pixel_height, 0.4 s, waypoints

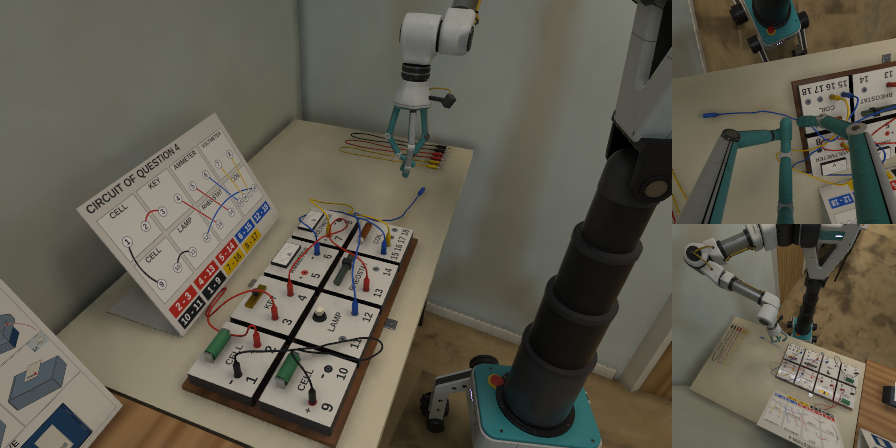R 161 545 941, -3 99 -13, -88 -9 -46, 22, tips 0 5 196, 23 14 199, 19 -8 179. Base. Camera 711, 0 60 80, 100 0 0

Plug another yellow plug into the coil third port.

R415139155492504449503t500503498i500500500m499497500 B500500500
